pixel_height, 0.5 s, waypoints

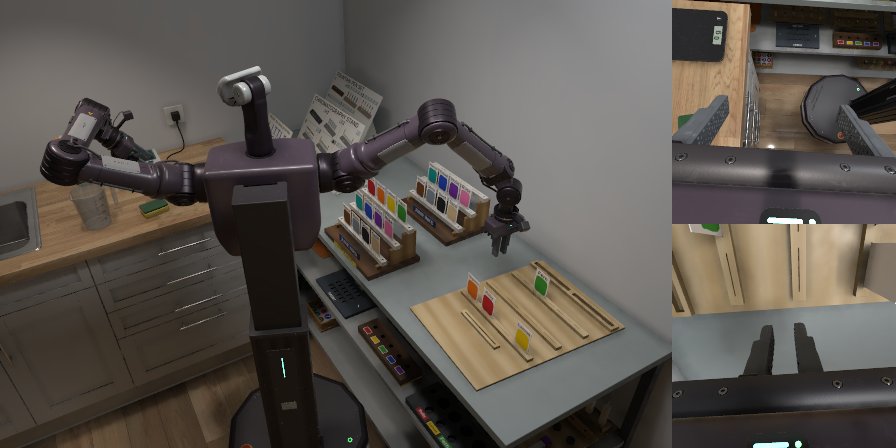R 445 1037 1331, -2 100 0, -91 -2 -42, 20. L -633 802 1555, 58 77 27, 42 0 -91, 110. Base. Camera 1162, -3 57 82, 100 5 0

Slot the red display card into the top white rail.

R487284121501503498500 L149162360500500500500 B500500500
